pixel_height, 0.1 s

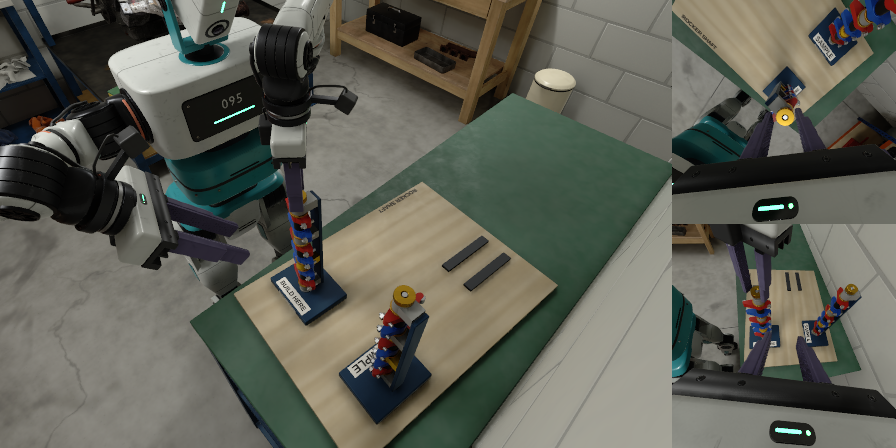R -151 465 360, 60 74 29, 44 0 -90, 47. L -67 498 492, 0 100 0, 4 0 -100, 41. Base. Camera 835, 0 76 65, 100 -1 0

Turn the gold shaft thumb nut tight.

R232241370 L295194337500500500460 B500500500
